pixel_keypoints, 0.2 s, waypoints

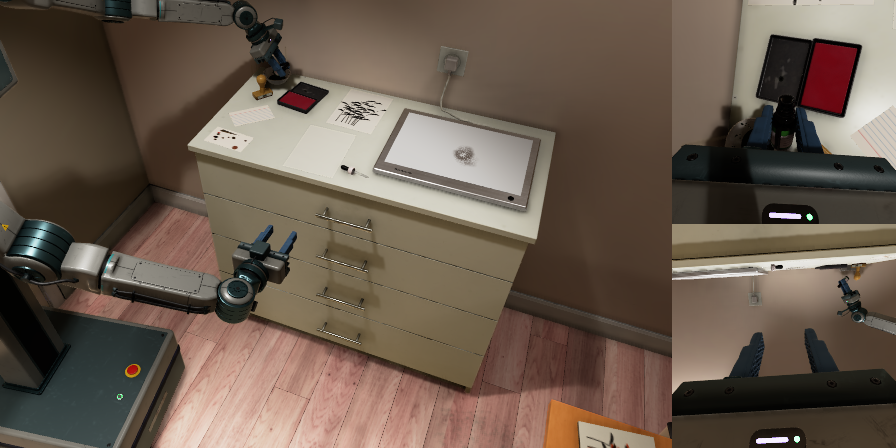R -122 24 1231, 36 -60 72, -93 -25 26, 46. L -167 -491 1770, 50 59 63, -33 81 -49, 24. Camera 1865, 2 -70 -71

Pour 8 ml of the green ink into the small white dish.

R418567500458520500431509500 L428237483451286475454280469
